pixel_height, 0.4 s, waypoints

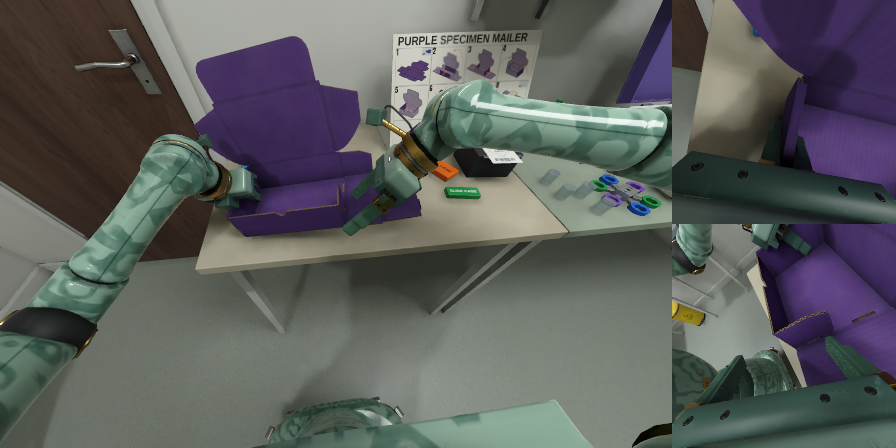R 35 310 279, -63 77 -10, 16 26 95, 110. L -204 393 388, 19 84 51, 98 -21 -2, 9. Base. Head -7 52. Camera 421, 0 79 61, 100 0 0

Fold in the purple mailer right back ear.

R377173130485514507500 L252197028500500500498
